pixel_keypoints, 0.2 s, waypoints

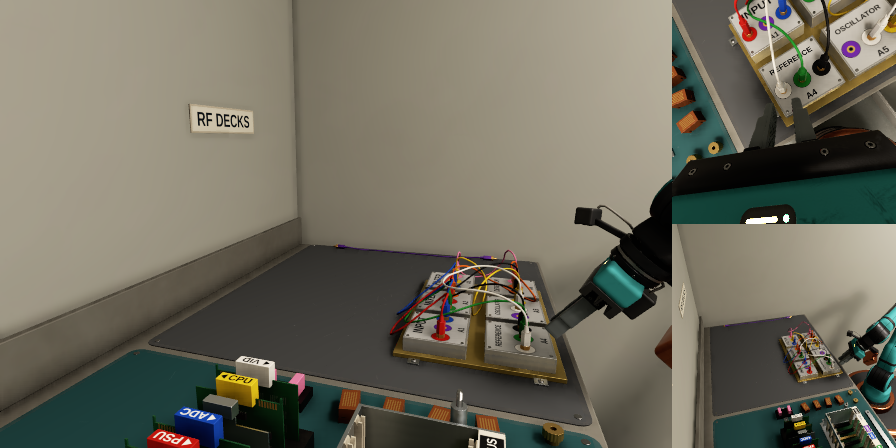R 316 141 607, -47 70 54, 63 -17 76, 21. Base. Camera 342, -1 -98 -19

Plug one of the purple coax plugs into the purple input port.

R804503475741615462747602464 B500500500
